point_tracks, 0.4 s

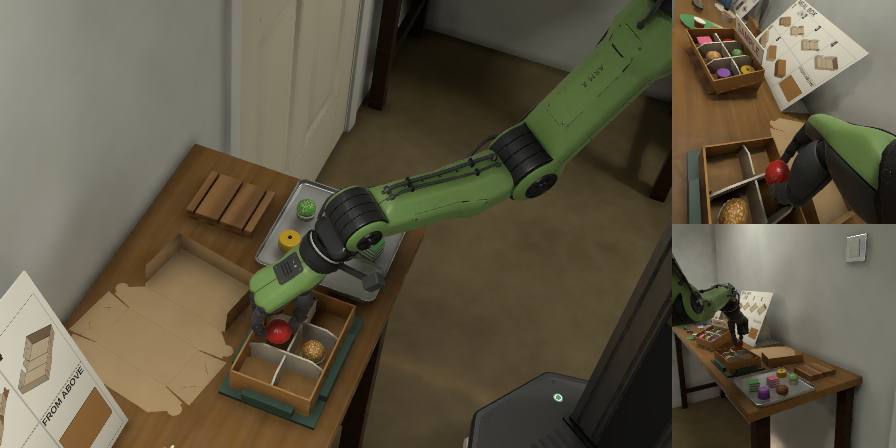R -84 147 1440, -10 61 78, -93 23 -29, 19, tips 15 23 125, 15 69 126, 7 44 67, -10 41 60. Base. Camera 2074, 8 -66 -75
0: (281.3, 277.6, 1.346)
1: (289.4, 321.7, 1.446)
2: (264.0, 328.6, 1.434)
3: (0.015, 0.023, 0.125)
4: (0.015, 0.069, 0.126)
5: (0.007, 0.044, 0.067)
6: (-0.010, 0.041, 0.060)
base: (0.000, 0.000, 0.000)

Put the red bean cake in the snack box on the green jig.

0: (264.7, 297.8, 1.332)
1: (268.1, 342.8, 1.429)
2: (252.2, 347.7, 1.421)
3: (0.016, 0.030, 0.123)
4: (0.016, 0.062, 0.124)
